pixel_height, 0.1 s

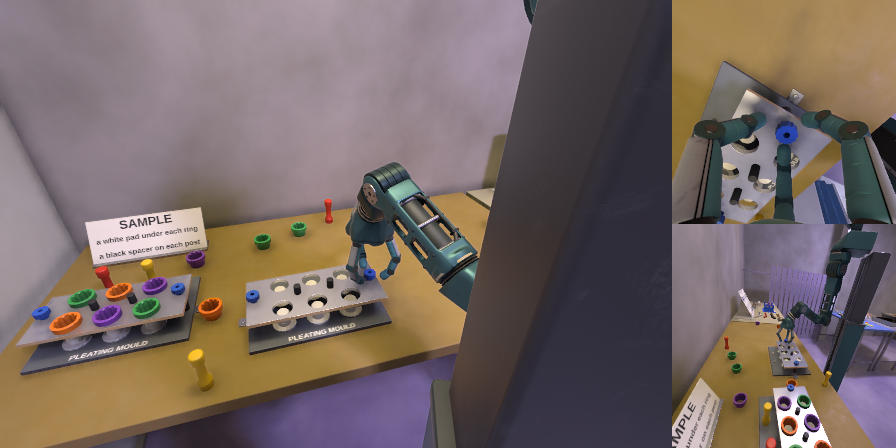R 58 438 561, 0 100 0, 29 0 -96, 46, tips 0 -32 152, 28 16 153, -25 14 152. Base. Camera 511, -2 49 87, 100 3 0

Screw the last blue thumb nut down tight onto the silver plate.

R369271074500501500502t500501500i500500499m498501500 B500500500
